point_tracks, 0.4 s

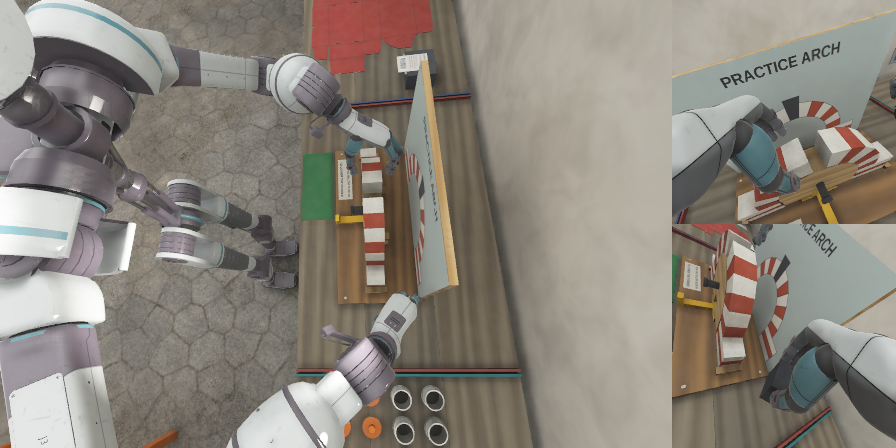R 148 231 760, 19 34 92, 64 -76 15, 49, tips 22 21 153, 30 90 155, 6 90 155. L 97 -151 817, 12 59 80, -99 4 12, 75, tips 22 -9 153, 30 -105 155, 5 -105 154. Base. Camera 1024, -11 -30 -95
0: (393.5, 312.0, 0.649)
1: (385.6, 326.4, 0.755)
2: (402.2, 304.4, 0.765)
3: (0.022, 0.021, 0.153)
4: (0.030, 0.090, 0.155)
5: (0.006, 0.090, 0.155)
10: (369.9, 129.7, 0.722)
11: (353.5, 168.1, 0.823)
12: (389.1, 165.8, 0.812)
13: (0.022, -0.009, 0.153)
14: (0.030, -0.105, 0.155)
15: (0.005, -0.105, 0.154)
base: (0.000, 0.000, 0.000)

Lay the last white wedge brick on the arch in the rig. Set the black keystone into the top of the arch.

0: (374.6, 279.6, 0.612)
1: (369.2, 295.5, 0.721)
2: (386.0, 280.4, 0.725)
3: (0.022, 0.041, 0.150)
4: (0.029, 0.078, 0.152)
5: (0.006, 0.083, 0.153)
10: (361.8, 101.8, 0.757)
11: (346.0, 140.1, 0.861)
12: (379.6, 139.7, 0.849)
13: (0.022, -0.010, 0.153)
14: (0.030, -0.104, 0.155)
